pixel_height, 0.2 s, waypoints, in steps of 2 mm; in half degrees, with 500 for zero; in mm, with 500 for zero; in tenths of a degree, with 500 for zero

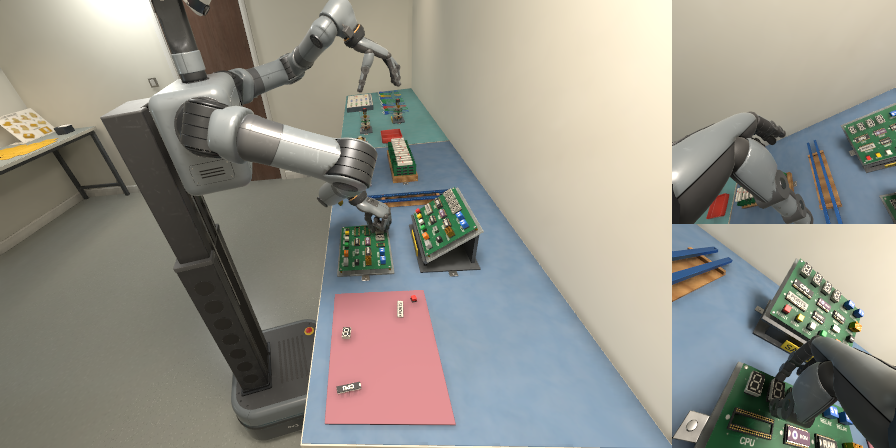R 74 617 857, 1 100 0, 96 -1 -27, 13, tips 17 25 123, 25 63 125, 6 45 63, -14 43 56. L 109 187 1020, 0 100 0, -98 0 -22, 96, tips 17 13 122, 29 -106 123, 6 -107 125, -18 -107 121. Base. Camera 1509, -7 56 83, 99 12 0

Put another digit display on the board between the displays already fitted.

R379229445500500500487t502511498i499488496m500500500r500500500 L378084661 B500500500
